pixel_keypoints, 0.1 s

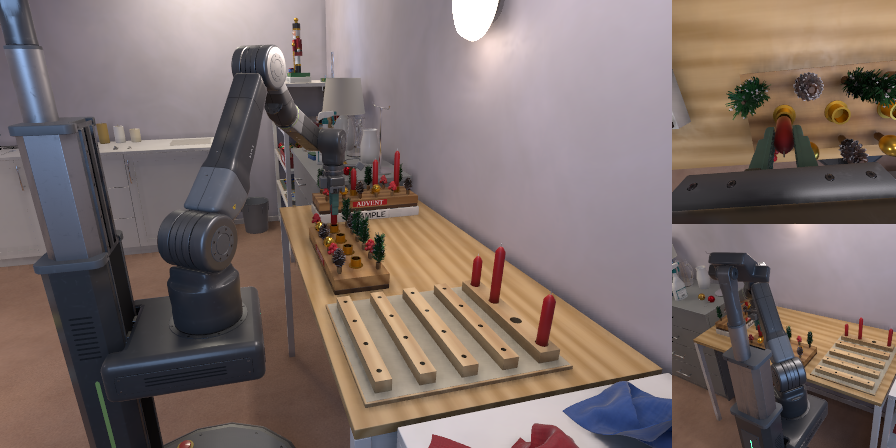R -6 -47 1364, 1 94 35, 23 33 -91, 22. Base. Camera 550, -1 -94 -35

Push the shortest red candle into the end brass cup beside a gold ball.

R497429503496480499498485506 B500500500
